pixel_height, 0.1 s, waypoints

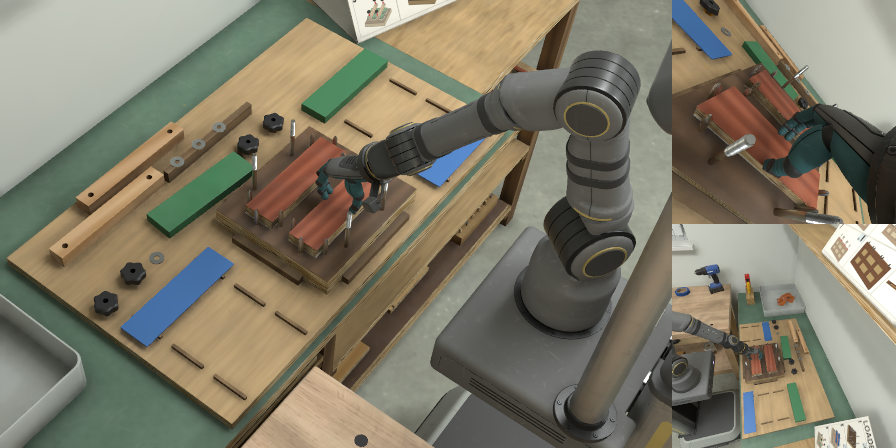R 82 1239 1055, 1 100 2, -80 0 60, 40, tips 13 15 105, 18 66 105, 4 69 106. Base. Camera 1326, 5 78 63, 100 -6 0

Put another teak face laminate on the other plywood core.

R346170152500500500506t500495500i500502500m500500499 B500500500
